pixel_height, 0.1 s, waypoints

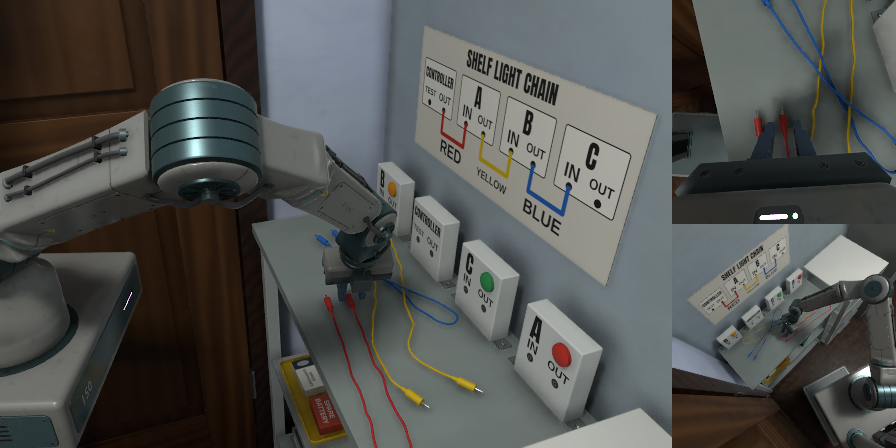R 33 606 817, -7 91 40, 99 0 17, 26. Base. Camera 637, 0 49 87, 100 -1 0

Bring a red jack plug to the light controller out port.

R351297019500494500500 B501500500
